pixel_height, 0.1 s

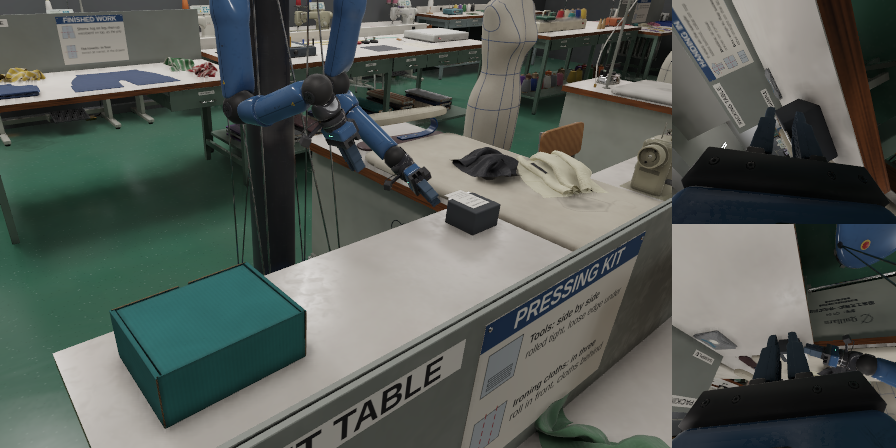R 67 478 1256, 47 88 8, -50 18 85, 14. L 322 652 1445, 47 28 -83, 36 80 48, 26. Base. Camera 724, 1 46 89, 100 -3 0

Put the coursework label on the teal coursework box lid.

R356164246 L436195070483494511500
